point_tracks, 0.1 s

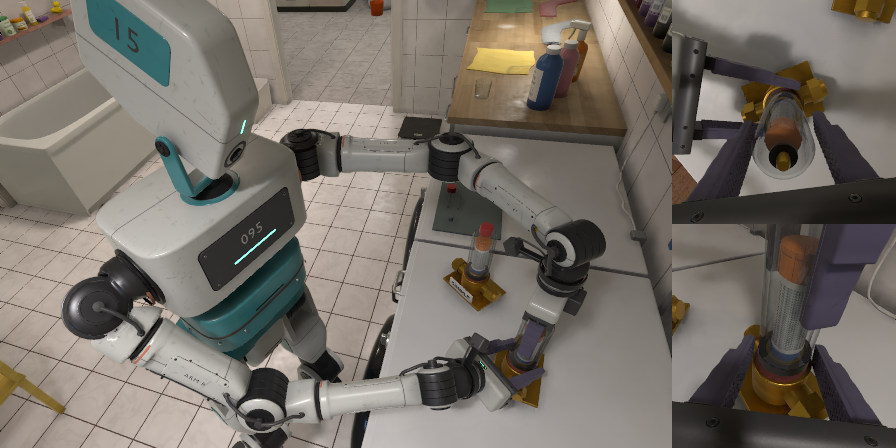R 387 279 836, 83 0 56, 45 58 -68, 65. L 380 215 778, 10 72 69, 62 -58 52, 65. Base. Camera 1702, -10 -72 -69
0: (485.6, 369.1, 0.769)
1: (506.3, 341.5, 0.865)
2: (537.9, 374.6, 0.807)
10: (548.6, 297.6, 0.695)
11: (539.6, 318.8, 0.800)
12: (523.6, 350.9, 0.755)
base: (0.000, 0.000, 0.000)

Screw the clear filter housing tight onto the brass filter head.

0: (485.6, 368.9, 0.770)
1: (508.7, 344.1, 0.861)
2: (535.0, 371.8, 0.813)
10: (548.6, 297.7, 0.695)
11: (529.3, 315.8, 0.807)
12: (534.6, 354.6, 0.748)
